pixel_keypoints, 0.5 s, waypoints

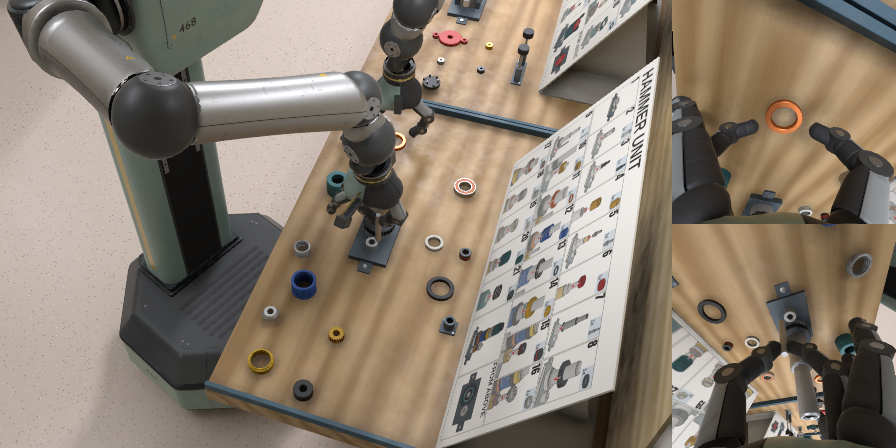R 71 -12 1331, 10 47 88, -85 -42 32, 4, tips 0 -12 144, 23 79 145, 0 10 146, -23 78 145. L 117 -181 1577, 1 63 78, 100 3 -3, 55, tips 0 37 134, 23 -98 133, 0 -35 135, -23 -98 133. Camera 1945, 0 -62 -78

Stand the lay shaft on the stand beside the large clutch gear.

R531426505540484506530476505t500512495i500500500m500482491r500500500 L560295500578364500538363500t500500500i500496496m500500500r500496496
